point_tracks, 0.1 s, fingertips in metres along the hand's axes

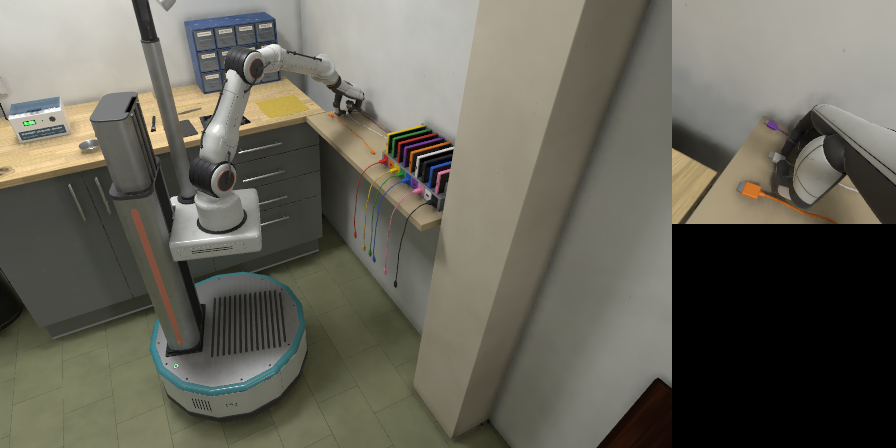R 50 -478 1949, -2 68 73, 89 -33 33, 0, tips 25 50 155, 26 81 157, 9 62 99, -14 58 88, -30 56 79. Base. Camera 1728, -1 -79 -61
0: (347.5, 89.0, 1.862)
1: (344.4, 114.3, 1.946)
2: (348.5, 113.2, 1.952)
3 thumb: (0.025, 0.050, 0.155)
4 index: (0.026, 0.081, 0.157)
5 middle: (0.009, 0.062, 0.099)
6 ring: (-0.014, 0.058, 0.088)
7 little: (-0.030, 0.056, 0.079)
base: (0.000, 0.000, 0.000)

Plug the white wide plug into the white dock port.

0: (347.6, 87.0, 1.856)
1: (344.6, 112.4, 1.940)
2: (348.6, 111.3, 1.947)
3 thumb: (0.025, 0.057, 0.152)
4 index: (0.027, 0.075, 0.154)
5 middle: (0.009, 0.062, 0.095)
6 ring: (-0.014, 0.059, 0.085)
7 little: (-0.030, 0.057, 0.076)
